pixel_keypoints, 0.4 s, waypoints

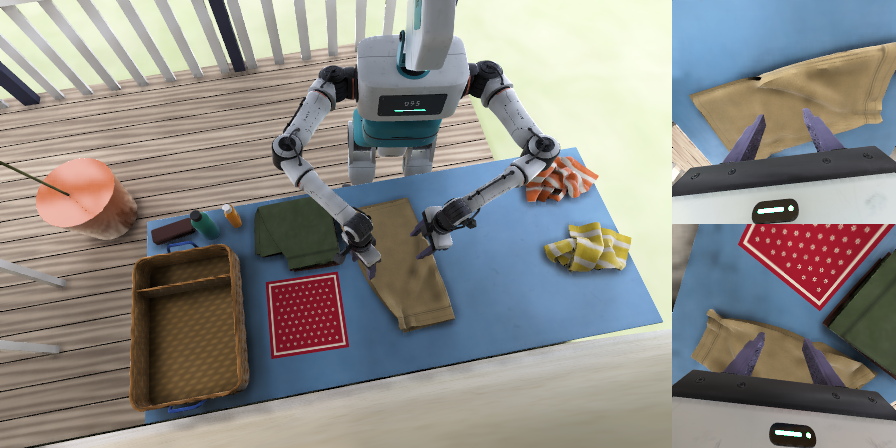R 89 139 1210, 11 50 86, -59 -66 47, 71. L 274 71 1248, -22 40 89, 17 91 -37, 71. Base. Camera 1296, -3 -37 -93

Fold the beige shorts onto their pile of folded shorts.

R539537541540572548534535540 L607519518593557517587520516 B500500500
